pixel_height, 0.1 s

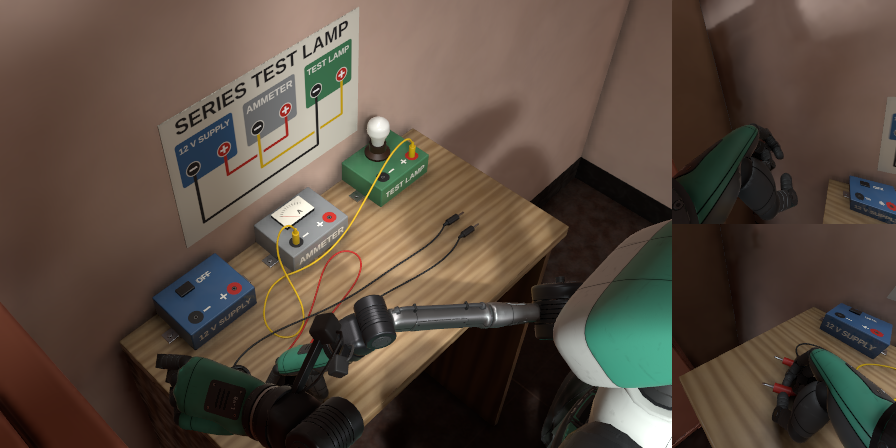R -82 1157 606, -15 90 -42, -93 1 36, 0, tips 18 35 106, 19 57 107, 7 43 72, -10 40 64, -21 39 57. L -168 818 484, -30 74 60, 92 40 -3, 11, tips 17 -28 106, 17 -66 108, 6 -43 74, -10 -40 66, -21 -39 59. Base. Camera 1153, -1 76 65, 100 1 0

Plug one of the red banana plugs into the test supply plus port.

R291410000500500500501t502520487i504482488m500500497r500500497l501500498 L199368334t499501500i500500500m500500500l501500499 B500500500
